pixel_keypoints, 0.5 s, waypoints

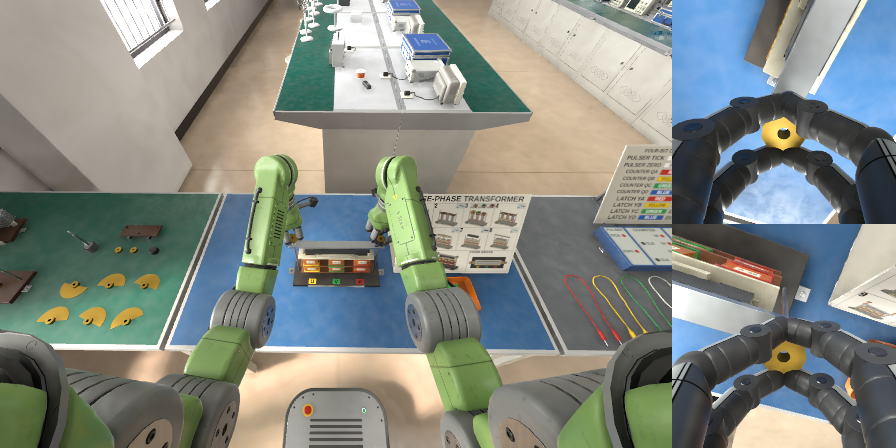R 136 43 765, 0 61 79, 94 -26 20, 0, tips 19 -2 145, 18 6 145, -18 6 146, -18 -7 145. L -133 40 765, 0 61 79, 39 73 -57, 0, tips 20 2 145, 18 -5 145, -18 -6 144, -18 5 145. Base. Head 0 52. Camera 1674, 0 -61 -79

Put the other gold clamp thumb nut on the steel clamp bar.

R549485513t499508495i500486493m500486493r500515493 L450484515t498492496i500514493m500512495r500487494 B500500500
